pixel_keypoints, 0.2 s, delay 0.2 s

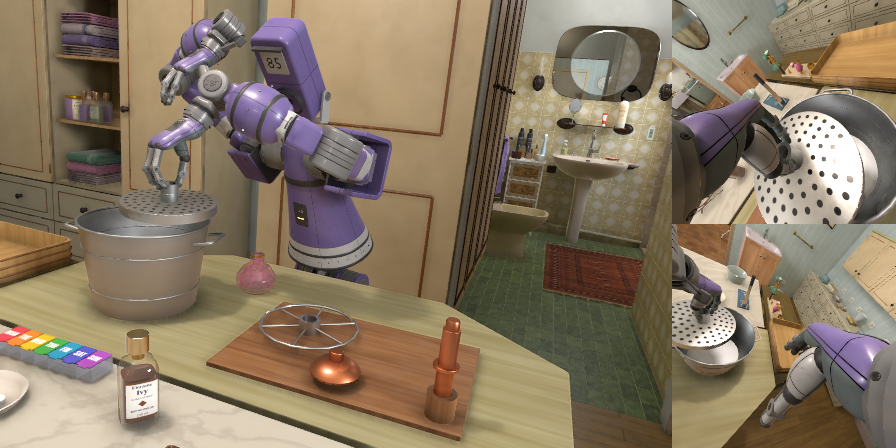R -374 -315 1323, -9 96 25, -81 8 -59, 96, tips 15 -12 123, 21 106 124, 4 106 125, -13 107 122. L -360 -91 1100, -8 96 25, 78 -10 62, 27, tips 15 -24 124, 21 -65 125, 4 -68 126, -12 -61 121. Base. Camera 505, 9 -96 -25

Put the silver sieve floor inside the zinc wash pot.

R356244500t500500500 L312360517320442512304443522t501484496i499508498m500508497r500499500 B500500500
